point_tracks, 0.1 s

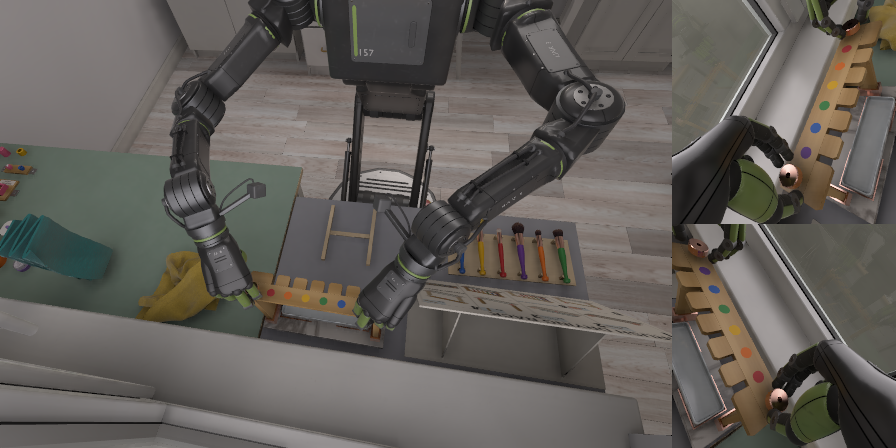R -168 124 698, 8 49 87, 38 79 -48, 20, tips 15 28 124, 24 64 126, 6 63 125, -9 40 61, -20 39 55. L 78 154 659, 9 49 87, 76 -60 26, 33, tips 15 -23 124, 23 -71 125, 6 -71 126, -10 -40 64, -22 -40 58. Base. Camera 871, -8 -49 -87
0: (228.9, 261.9, 0.594)
1: (246.8, 277.2, 0.708)
2: (252.2, 295.2, 0.689)
3: (0.015, 0.028, 0.124)
4: (0.024, 0.064, 0.126)
5: (0.006, 0.063, 0.125)
6: (-0.009, 0.040, 0.061)
7: (-0.020, 0.039, 0.055)
10: (378.3, 284.6, 0.555)
11: (387.5, 296.9, 0.666)
12: (366.5, 315.8, 0.652)
13: (0.015, -0.023, 0.124)
14: (0.023, -0.071, 0.125)
15: (0.006, -0.071, 0.126)
16: (-0.010, -0.040, 0.064)
17: (-0.022, -0.040, 0.058)
base: (0.000, 0.000, 0.000)

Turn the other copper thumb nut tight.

0: (229.3, 262.1, 0.594)
1: (250.7, 280.1, 0.705)
2: (249.7, 292.5, 0.692)
3: (0.016, 0.039, 0.122)
4: (0.023, 0.058, 0.124)
5: (0.006, 0.058, 0.123)
6: (-0.009, 0.040, 0.058)
7: (-0.020, 0.039, 0.053)
10: (378.5, 284.9, 0.554)
11: (383.8, 294.0, 0.669)
12: (370.6, 319.0, 0.649)
13: (0.015, -0.022, 0.124)
15: (0.007, -0.071, 0.126)
16: (-0.010, -0.040, 0.065)
